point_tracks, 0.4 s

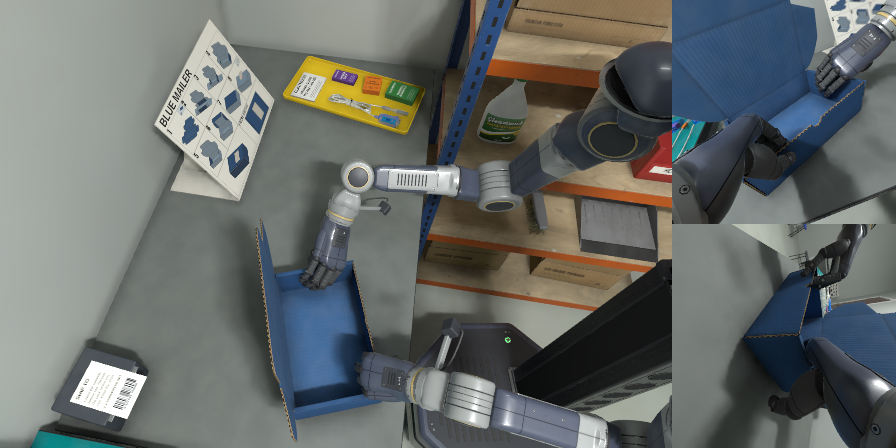R -48 104 1020, -58 51 64, 14 83 -53, 46, tips 15 17 124, 21 77 125, 4 78 125, -12 78 122, -27 80 109. L 77 267 891, -7 19 98, 98 18 3, 0, tips 22 -44 123, 21 -56 126, 4 -51 124, -12 -46 121, -26 -50 109. Base. Camera 1760, 1 -52 -85
0: (345.2, 243.9, 0.943)
1: (311.5, 256.8, 1.038)
2: (314.9, 283.2, 1.002)
3: (0.015, 0.017, 0.124)
4: (0.021, 0.077, 0.125)
5: (0.004, 0.078, 0.125)
6: (-0.012, 0.078, 0.122)
7: (-0.027, 0.080, 0.109)
10: (385.5, 368.5, 0.774)
11: (379.7, 361.9, 0.892)
12: (369.6, 360.2, 0.891)
13: (0.022, -0.044, 0.123)
14: (0.021, -0.056, 0.126)
15: (0.004, -0.051, 0.124)
16: (-0.012, -0.046, 0.121)
17: (-0.026, -0.050, 0.109)
base: (0.000, 0.000, 0.000)

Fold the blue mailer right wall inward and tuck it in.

0: (342.6, 244.0, 0.947)
1: (309.5, 256.9, 1.042)
2: (312.8, 283.1, 1.006)
3: (0.015, 0.016, 0.124)
5: (0.004, 0.077, 0.125)
10: (381.9, 368.1, 0.777)
11: (376.9, 361.6, 0.894)
12: (366.8, 359.9, 0.894)
13: (0.021, -0.073, 0.107)
14: (0.020, -0.034, 0.115)
15: (0.004, -0.044, 0.120)
16: (-0.012, -0.044, 0.119)
17: (-0.028, -0.050, 0.109)
base: (0.086, -0.032, -0.043)
